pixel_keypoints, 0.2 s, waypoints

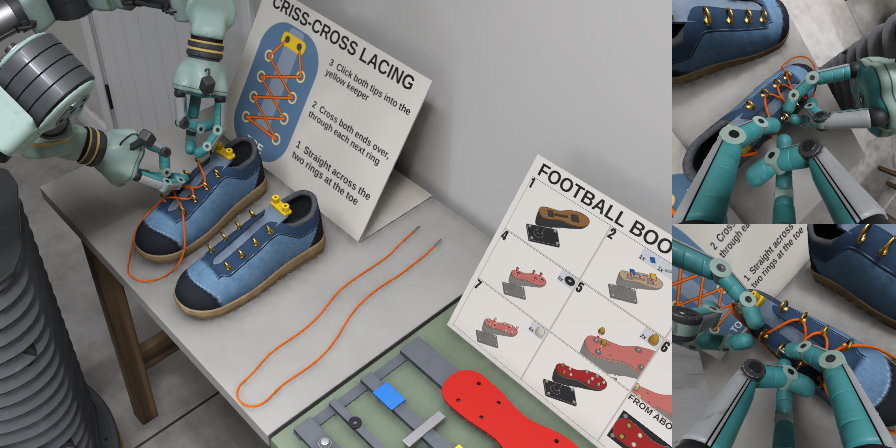R -266 -84 1384, 73 23 65, -34 94 5, 16, tips 0 24 112, 9 4 146, -12 7 146. L -243 -129 1377, -18 96 22, -69 4 -72, 21, tips 0 -28 101, 12 -7 147, -11 -7 146. Base. Camera 1000, 0 -72 -70

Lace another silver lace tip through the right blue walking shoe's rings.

R278395509348408503340443503t500500502i508511504m501499500 L366279501345385499367385502t500500501i500498500m500500500 B500500500
